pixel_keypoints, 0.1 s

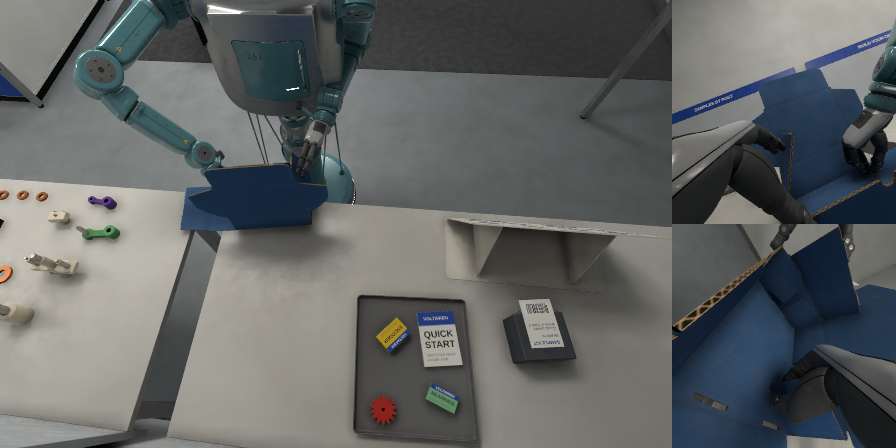R -278 -33 1096, -4 72 69, 95 24 -19, 0, tips 18 43 122, 19 56 123, 5 53 122. L -102 -175 1050, -39 84 37, -5 -42 91, 96, tips 15 13 123, 21 -98 126, 4 -106 125. Base. Camera 1791, -5 -44 -90

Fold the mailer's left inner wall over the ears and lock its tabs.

R405440511407484511414488509t500519491i500487495m500498499 L475360486465406498459427503t501497501i500502501m500500500 B500500500
